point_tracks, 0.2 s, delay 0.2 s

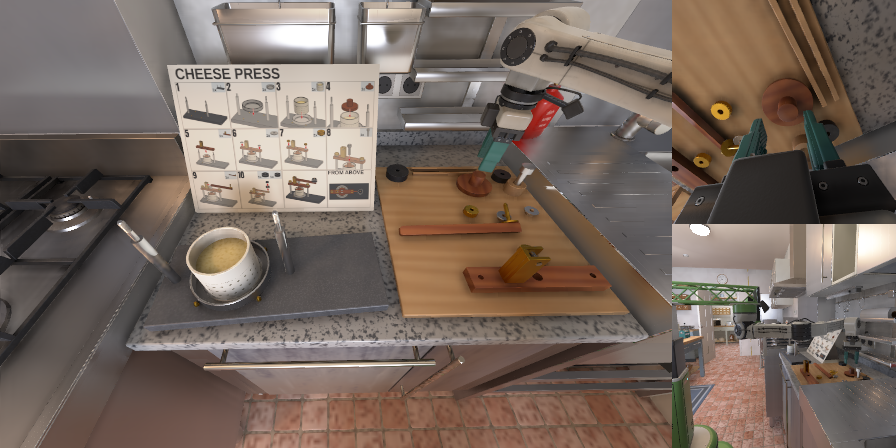R 345 -149 556, 0 67 74, 33 -70 63, 46. Base. Head -14 48. Camera 410, 0 -67 -74
0: (514.3, 104.1, 0.467)
1: (486.3, 166.2, 0.535)
2: (484.6, 150.8, 0.577)
base: (0.000, 0.000, 0.000)
head: (-0.245, 0.836)

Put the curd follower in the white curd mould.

0: (514.9, 104.8, 0.470)
1: (487.0, 166.3, 0.539)
2: (485.4, 150.8, 0.581)
